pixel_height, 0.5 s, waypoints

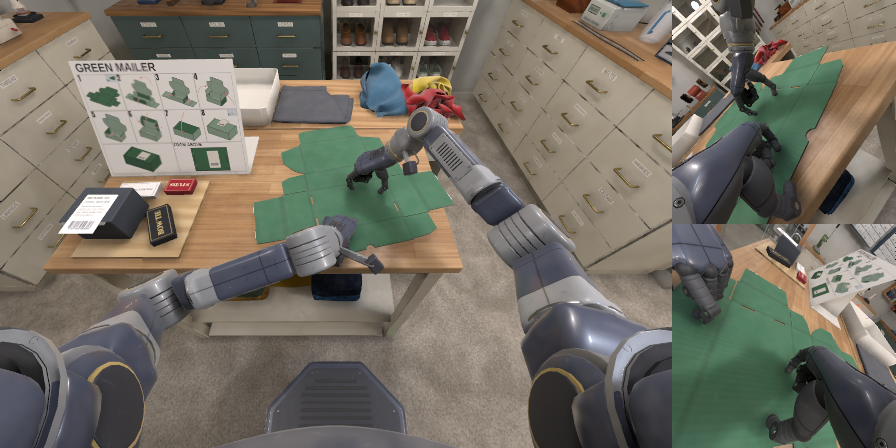R 87 529 509, 0 100 1, -98 0 18, 44, tips 15 7 120, 14 87 121, 6 44 75, -10 40 66, -21 39 60. L 22 543 323, 4 99 10, -36 11 -93, 29, tips 17 -16 107, 16 -77 108, 6 -43 74, -10 -40 66, -21 -39 60. Base. Head 0 54. Camera 543, 0 81 59, 100 0 0

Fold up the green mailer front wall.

R365191000499500500498t499503499i500503501m500499500r500500500l500500500 L343235028500500500499t498499500i500500500m500500500r501500500l501500500 B500500500 E499500
